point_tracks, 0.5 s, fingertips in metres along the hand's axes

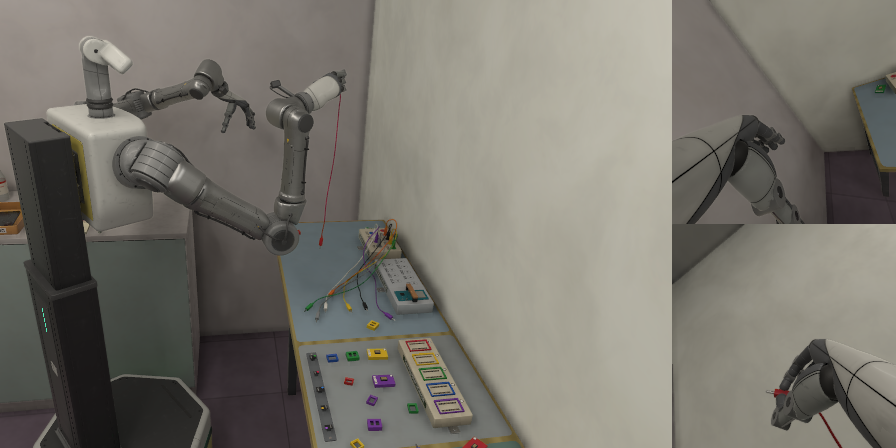R 3 -423 1630, 34 -32 89, 79 -41 -45, 0, tips 18 40 122, 20 61 124, 7 49 67, -11 47 59. L -363 -359 2052, -5 91 42, -73 25 -64, 104, tips 9 10 133, 25 -112 135, 7 -113 135, -11 -113 131. Base. Camera 901, 5 -90 -42
0: (321.4, 84.2, 1.524)
1: (333.2, 82.0, 1.634)
2: (338.6, 78.5, 1.625)
3 thumb: (0.018, 0.040, 0.122)
4 index: (0.020, 0.061, 0.124)
5 middle: (0.007, 0.049, 0.067)
6 ring: (-0.011, 0.047, 0.059)
10: (236.9, 94.5, 2.002)
11: (223.4, 129.2, 2.013)
12: (251.3, 124.5, 2.092)
13 thumb: (0.009, 0.010, 0.133)
14 index: (0.025, -0.112, 0.135)
15 middle: (0.007, -0.113, 0.135)
16 ring: (-0.011, -0.113, 0.131)
base: (0.000, 0.000, 0.000)

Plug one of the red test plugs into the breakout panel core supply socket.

0: (322.3, 84.8, 1.522)
1: (334.1, 82.5, 1.632)
2: (339.4, 79.0, 1.623)
3 thumb: (0.019, 0.051, 0.118)
4 index: (0.021, 0.051, 0.119)
5 middle: (0.007, 0.048, 0.068)
10: (237.5, 94.5, 1.999)
11: (223.8, 129.2, 2.011)
12: (251.8, 124.5, 2.090)
base: (0.003, 0.014, 0.019)
